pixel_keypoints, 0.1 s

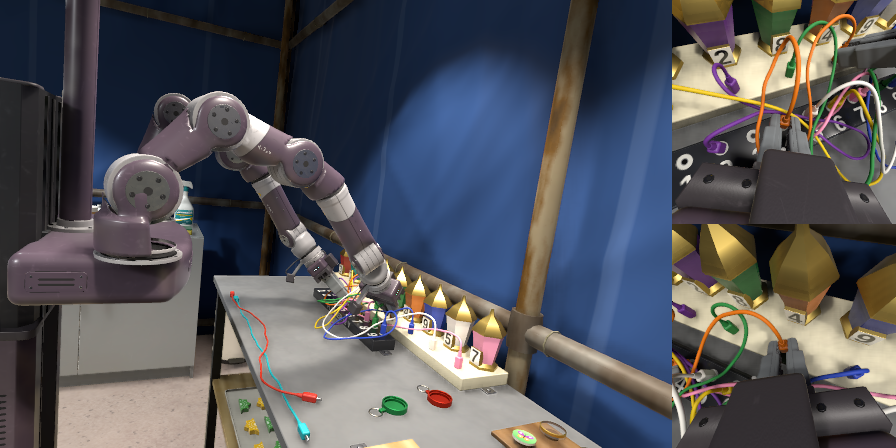R 143 223 1054, 34 67 66, 79 18 -59, 11. L 21 199 1152, 64 77 1, -12 11 -99, 11. Base. Camera 1223, 12 -99 -12

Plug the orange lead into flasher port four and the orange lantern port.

R540599503549636499555640505 L479565501505616507506612497 B500500500
